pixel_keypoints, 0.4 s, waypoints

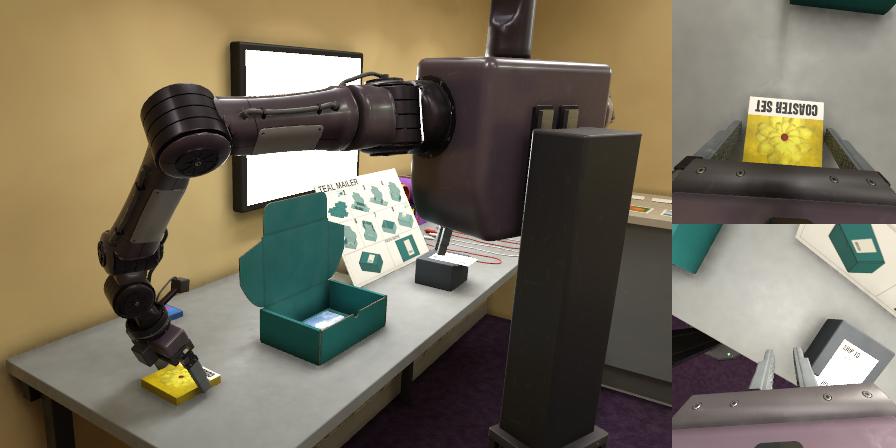R 266 62 1439, -20 94 27, -4 -29 96, 24. L -280 272 1029, 24 78 58, 80 17 -57, 110. Base. Camera 1474, 3 -97 -25

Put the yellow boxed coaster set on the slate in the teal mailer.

L318658500367740505327709496 B500500500
